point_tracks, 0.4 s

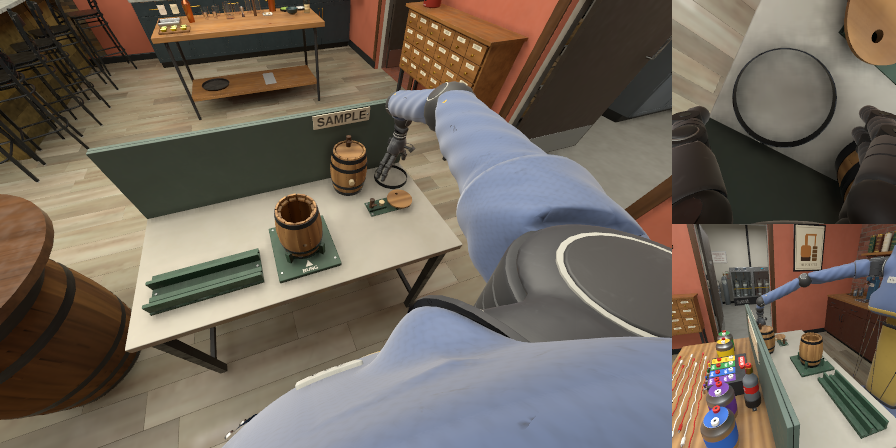R 290 -289 1274, 0 62 78, -66 58 -47, 152, tips 0 -106 168, 15 105 169, -15 104 169. Base. Camera 889, 0 -62 -79
0: (396.0, 146.6, 1.181)
1: (400.5, 159.1, 1.315)
2: (381.8, 175.1, 1.234)
3: (0.000, -0.106, 0.168)
4: (0.015, 0.105, 0.169)
5: (-0.015, 0.104, 0.169)
base: (0.000, 0.000, 0.000)

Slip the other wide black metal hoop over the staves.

0: (394.1, 153.9, 1.214)
1: (398.7, 165.3, 1.348)
2: (380.4, 181.3, 1.268)
3: (0.000, -0.107, 0.167)
5: (-0.015, 0.105, 0.169)
base: (0.000, 0.000, -0.001)
